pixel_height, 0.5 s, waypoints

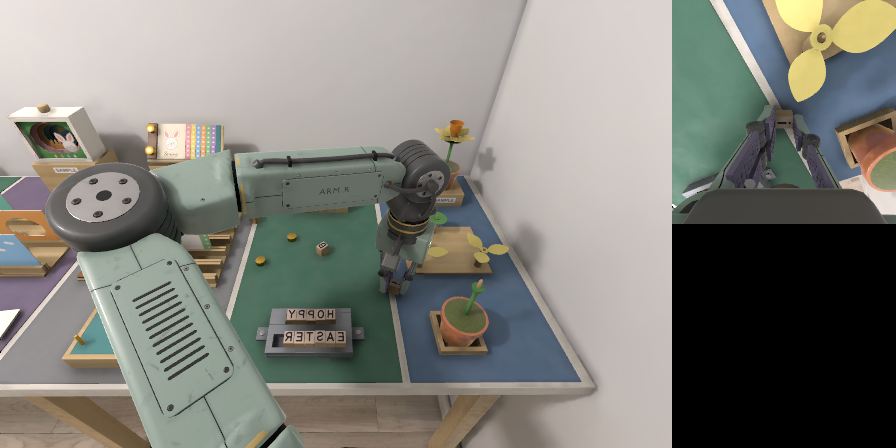R 115 479 380, 0 100 0, 89 0 -45, 21. Base. Camera 512, 0 66 75, 100 0 0

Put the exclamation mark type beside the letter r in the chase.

R376265104500526499495 B500500500
